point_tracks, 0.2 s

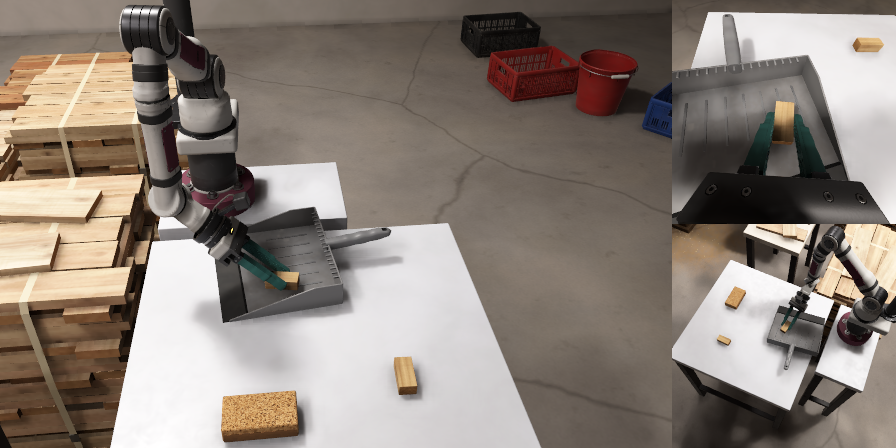R -101 97 1167, 74 57 35, -9 60 -80, 27. Camera 801, 0 -80 -60
0: (227.3, 238.9, 1.126)
1: (281.7, 267.4, 1.186)
2: (277.7, 284.3, 1.148)

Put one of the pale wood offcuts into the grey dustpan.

0: (227.3, 240.5, 1.126)
1: (282.6, 263.1, 1.201)
2: (276.1, 292.0, 1.137)
